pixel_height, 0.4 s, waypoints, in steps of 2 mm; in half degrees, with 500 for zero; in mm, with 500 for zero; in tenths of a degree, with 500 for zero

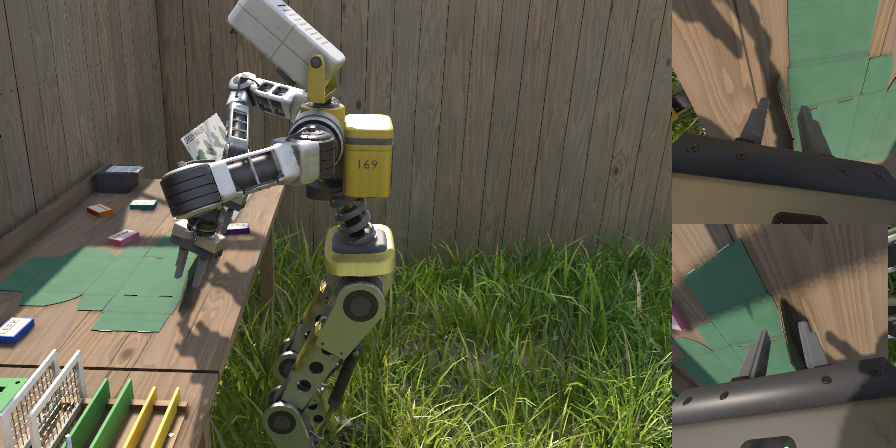R -318 622 1641, -30 95 1, 94 29 -19, 36. L -326 623 1316, -30 95 1, -90 -28 34, 36. Base. Camera 1483, 1 35 94, 100 -2 0

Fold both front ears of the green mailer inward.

R212235416500500500500 L181286417500500500500 B500500500
